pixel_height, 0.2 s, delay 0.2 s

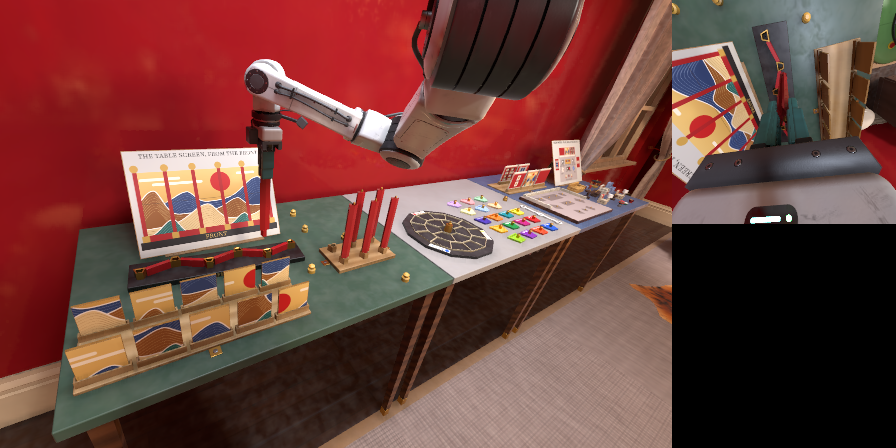R -147 286 769, 0 100 0, 49 0 -87, 15. Base. Camera 570, 6 47 88, 99 -13 0

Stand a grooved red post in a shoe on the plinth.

R225178267500502500485 B500500500
